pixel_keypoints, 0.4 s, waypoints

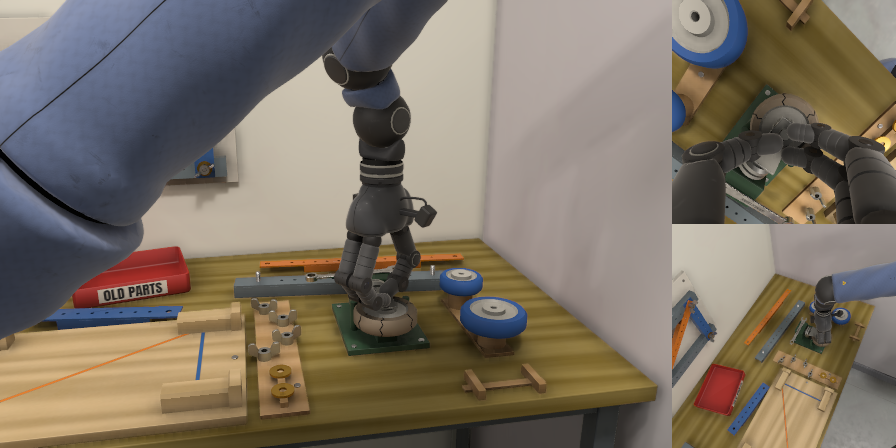R 67 111 861, 2 96 29, -71 22 -67, 0, tips 0 -13 158, 15 12 160, -15 8 159. Base. Camera 434, -2 -95 -30

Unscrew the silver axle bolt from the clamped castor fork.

R543496492543608500543619488t500500499i500495498m500501500 B500500500
